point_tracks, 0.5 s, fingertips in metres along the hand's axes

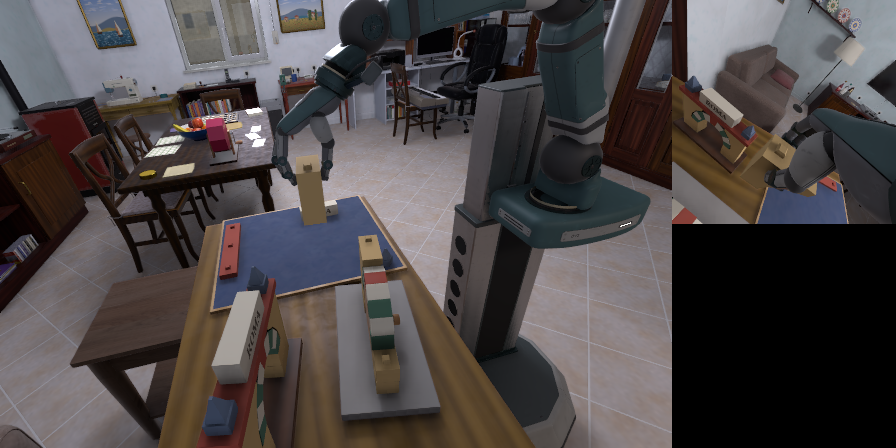R -47 -83 549, 11 91 41, -99 13 -4, 34, tips 15 21 125, 20 70 125, 4 70 125. Base. Camera 589, -9 -84 -53
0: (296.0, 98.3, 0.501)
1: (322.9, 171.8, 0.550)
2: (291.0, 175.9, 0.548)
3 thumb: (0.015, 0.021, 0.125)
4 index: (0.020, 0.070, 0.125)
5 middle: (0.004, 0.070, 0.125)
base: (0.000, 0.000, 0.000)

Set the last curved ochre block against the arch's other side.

0: (296.0, 97.1, 0.501)
1: (318.6, 171.3, 0.550)
2: (295.3, 174.3, 0.549)
3 thumb: (0.017, 0.047, 0.117)
4 index: (0.020, 0.053, 0.120)
5 middle: (0.005, 0.062, 0.122)
base: (0.130, 0.000, 0.005)
